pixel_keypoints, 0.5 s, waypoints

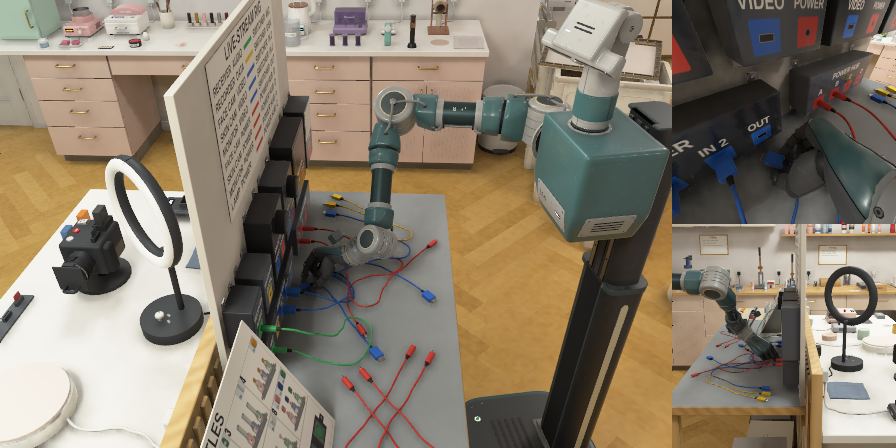R -67 147 1448, -50 83 23, -49 -50 72, 13, tips 17 27 124, 15 67 124, 7 44 74, -10 40 66, -22 39 59. Base. Camera 972, -3 -81 -58

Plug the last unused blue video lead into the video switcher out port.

R496528501474591504470584498t501523493i503479493m500500495r500500495l501500495
